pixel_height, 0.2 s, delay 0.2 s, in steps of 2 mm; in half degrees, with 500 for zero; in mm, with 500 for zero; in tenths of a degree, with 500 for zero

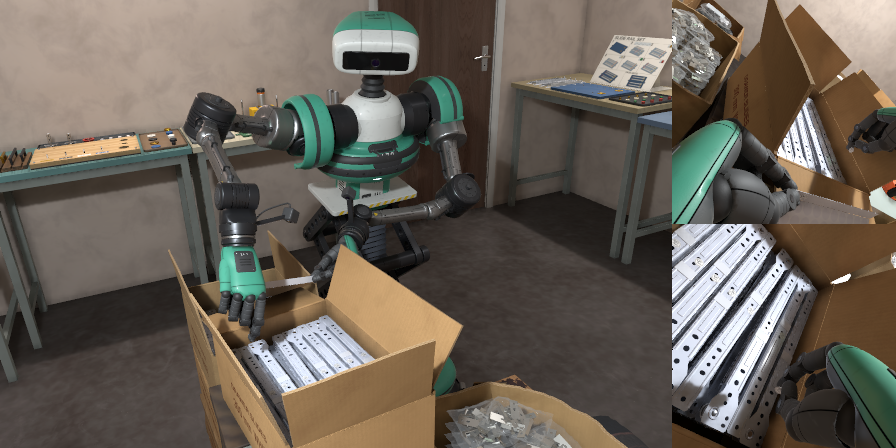R -193 542 833, -28 96 7, 38 18 -91, 0, tips 22 69 107, 21 82 126, 6 44 74, -10 41 66, -21 39 60. L -71 560 1016, -80 21 -56, -59 -11 80, 0, tips 15 -43 124, 17 -52 125, 7 -45 63, -10 -43 56, -22 -42 51. Base. Camera 1483, -2 40 92, 100 5 0

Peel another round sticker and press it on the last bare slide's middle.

R251348464491496516500t500501499i500500500m500500500l500500499 L316276461500500500500t504476489i505527486r500501501l501500501 B500500500
